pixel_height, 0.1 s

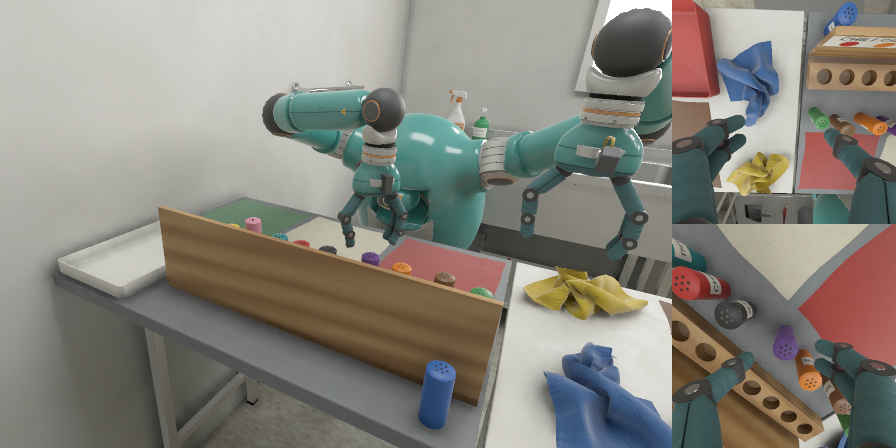R 82 305 676, -1 100 0, 93 0 38, 66, tips 0 -42 146, 12 41 146, -12 41 146. L 326 199 476, -1 100 -1, -88 0 48, 87, tips 0 54 146, 12 -50 147, -12 -50 147. Base. Camera 425, 2 38 92, 100 -5 0

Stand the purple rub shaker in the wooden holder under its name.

R371238119500498500490t500508499i500494500m500494500 L570235226500500500502t500501500i500497500m500497500 B500500500
